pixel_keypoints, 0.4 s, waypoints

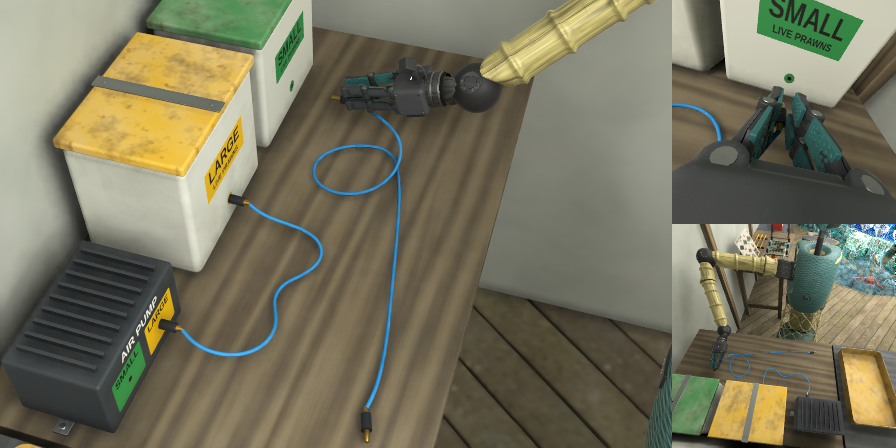R 35 -242 1657, -91 -2 42, 31 -70 64, 14. Base. Camera 1933, 0 -67 -74

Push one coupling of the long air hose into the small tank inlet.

R564294505502302507505292501 B500500500
